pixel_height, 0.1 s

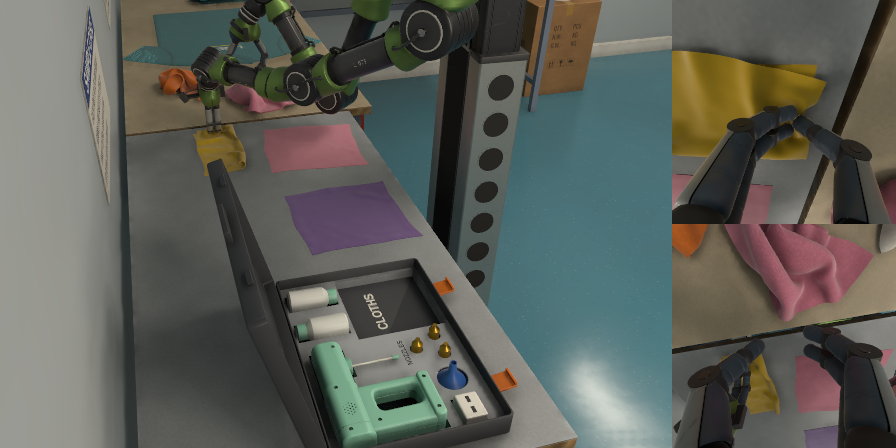R -262 736 1932, 2 100 0, 98 -2 18, 42, tips 0 -30 146, 12 29 146, -12 29 146. L -356 863 1779, -1 100 2, -29 -3 96, 0, tips 0 18 143, 12 5 144, -12 5 144. Base. Camera 884, 0 56 83, 100 0 0

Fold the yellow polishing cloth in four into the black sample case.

R248068148500500500501t500500500i500500500m500500500 L212130020497500499500t500485494i500510494m500511494 B500500500
